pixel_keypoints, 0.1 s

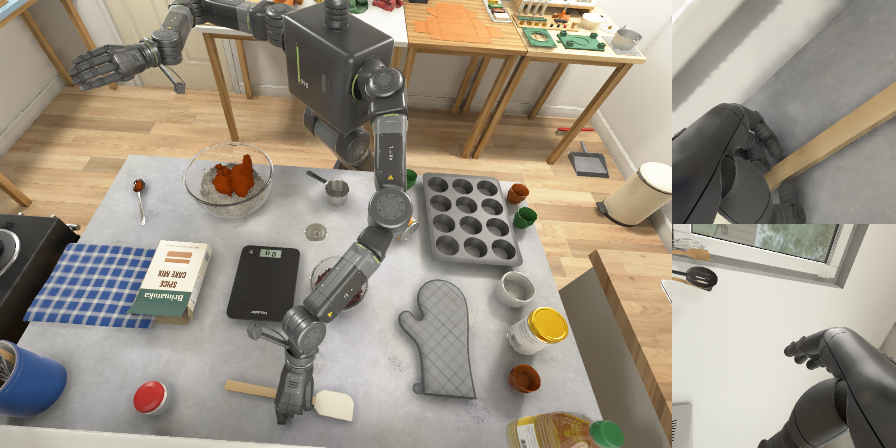R -592 -338 809, -87 47 -11, 31 38 -87, 96, tips 15 -12 123, 21 106 124, 4 106 125, -13 107 122, -28 104 102. L -107 403 775, -5 58 81, 17 -80 58, 13, tips 17 -27 106, 17 -66 107, 6 -43 75, -10 -40 66, -21 -39 60. Base. Camera 865, 4 -57 -82

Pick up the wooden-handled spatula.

R302259500t500500500 L449744506455748503452767509t500497501i500504501m500500500r500500499l500500500 B500500500
